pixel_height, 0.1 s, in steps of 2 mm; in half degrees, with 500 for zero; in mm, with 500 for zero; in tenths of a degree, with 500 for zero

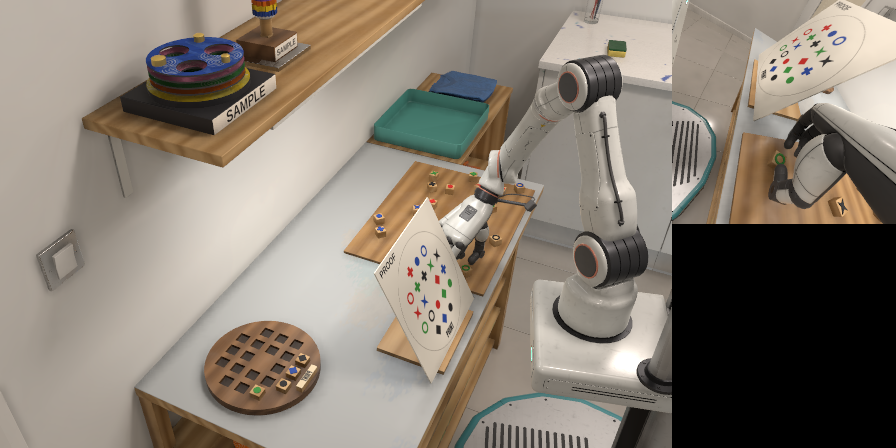R 321 1181 1368, 0 100 0, -80 0 -60, 18, tips 24 39 155, 24 95 157, 9 62 105, -14 58 93, -30 56 85. Base. Camera 1971, -1 60 80, 100 2 0

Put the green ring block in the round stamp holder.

R462269393500499500496t500500500i500495500m500500500r500500500l500500500 B500500500
